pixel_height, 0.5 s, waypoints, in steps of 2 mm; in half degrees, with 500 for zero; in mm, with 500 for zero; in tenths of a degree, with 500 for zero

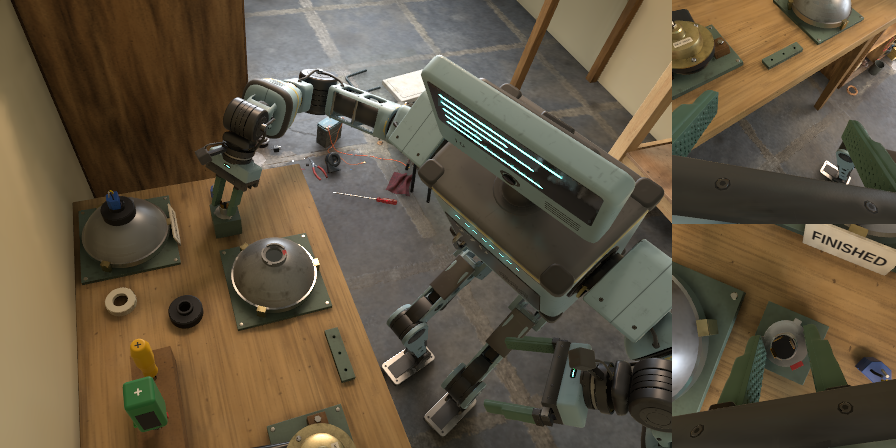R -170 883 740, -24 91 -33, -81 0 59, 35. L 328 745 316, -72 60 35, 47 5 88, 110. Base. Camera 1807, 7 78 62, 100 -9 0

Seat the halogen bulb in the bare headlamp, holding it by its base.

R224204462501500499485
